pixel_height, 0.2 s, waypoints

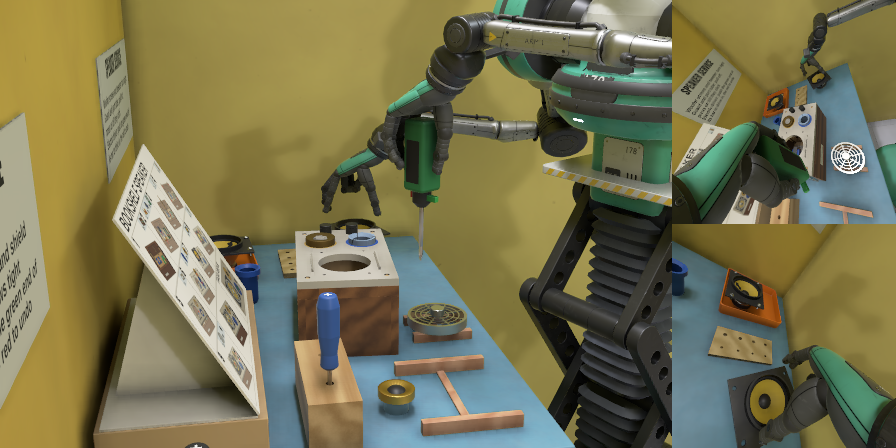R 26 486 1676, -1 100 0, -95 -1 31, 96, tips 15 -9 124, 24 103 125, 6 103 126, -10 40 66, -21 39 59. L 127 275 1191, 0 100 -1, 62 0 -79, 36, tips 16 -21 124, 22 -72 126, 4 -72 126, -14 -68 122, -28 -66 109. Base. Camera 593, 0 30 96, 100 2 0

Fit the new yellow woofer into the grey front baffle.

R354211098501501499499t500501500m500500500r500500500l499500500 L423161319500500500485t502462486i499522494m500514495r501505499l500500500 B500500500
